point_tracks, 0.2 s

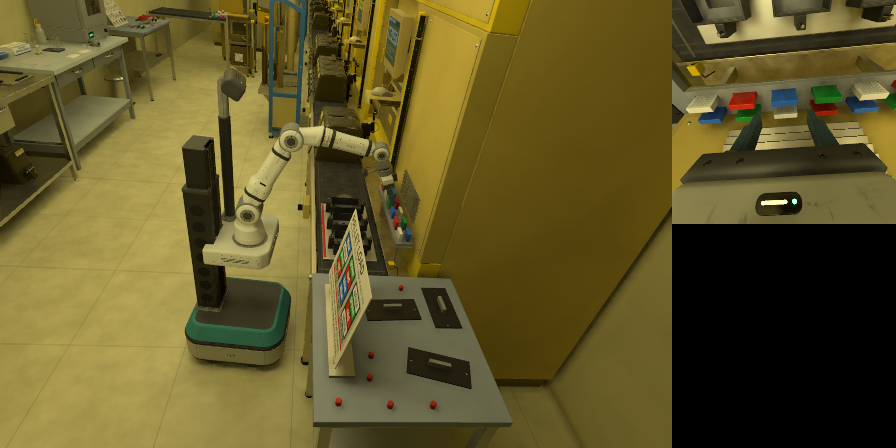R 245 -124 1744, 26 79 56, -6 -57 82, 64. Base. Camera 1048, 10 -82 -56
0: (384.5, 172.4, 1.677)
1: (391.2, 200.2, 1.710)
2: (388.0, 190.7, 1.779)
base: (0.000, 0.000, 0.000)

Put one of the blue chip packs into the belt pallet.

0: (386.5, 173.8, 1.682)
1: (393.2, 201.7, 1.714)
2: (389.8, 191.7, 1.786)
